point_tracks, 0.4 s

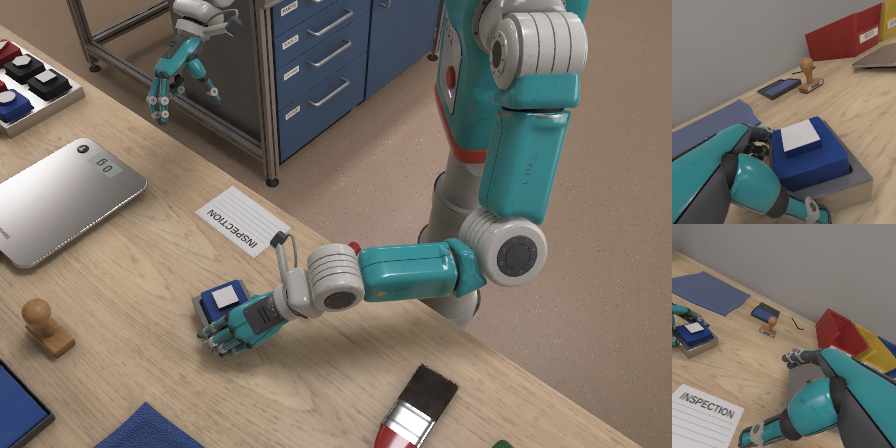R -191 -150 806, 21 87 45, -82 41 -41, 63, tips 10 -8 81, 16 69 82, 4 70 83, -6 27 43, -14 26 39. L -131 122 775, -47 26 84, 74 -41 54, 63, tips 11 10 81, 14 -72 81, 1 -71 83, -10 -63 81, -19 -63 70. Camera 690, 3 -66 -75
0: (157.7, 14.1, 0.752)
1: (217.2, 97.5, 0.824)
2: (158.9, 118.7, 0.789)
3: (0.010, -0.008, 0.081)
4: (0.016, 0.069, 0.082)
5: (0.004, 0.070, 0.083)
6: (-0.006, 0.027, 0.043)
7: (-0.014, 0.026, 0.039)
10: (266.6, 305.8, 0.674)
11: (257.3, 304.1, 0.797)
12: (202.1, 336.9, 0.752)
13: (0.011, 0.010, 0.081)
14: (0.014, -0.072, 0.081)
15: (0.001, -0.071, 0.083)
16: (-0.010, -0.063, 0.081)
17: (-0.019, -0.063, 0.070)

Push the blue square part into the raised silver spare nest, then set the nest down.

0: (157.6, 14.1, 0.752)
1: (217.2, 97.5, 0.823)
2: (158.9, 118.8, 0.789)
5: (0.004, 0.071, 0.083)
10: (268.9, 305.2, 0.669)
11: (258.9, 303.7, 0.793)
12: (203.5, 336.6, 0.748)
13: (0.011, 0.028, 0.067)
14: (0.013, -0.091, 0.066)
15: (0.002, -0.087, 0.072)
16: (-0.009, -0.084, 0.072)
17: (-0.020, -0.080, 0.058)
